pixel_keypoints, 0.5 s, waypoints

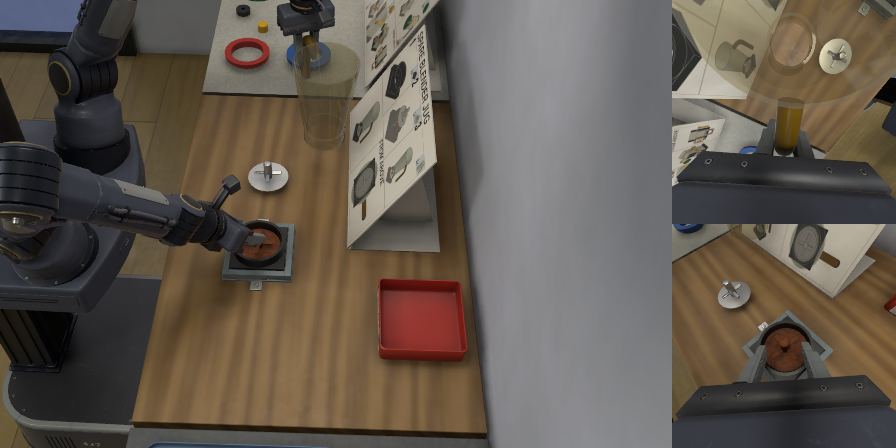R -172 14 1452, 41 9 91, 77 51 -40, 50. L -64 -364 1604, -3 65 76, -93 26 -26, 21. Base. Camera 1219, 3 -65 -76

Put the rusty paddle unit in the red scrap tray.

R388507528408500526433528526 L469173500464247501473244498 B500500500
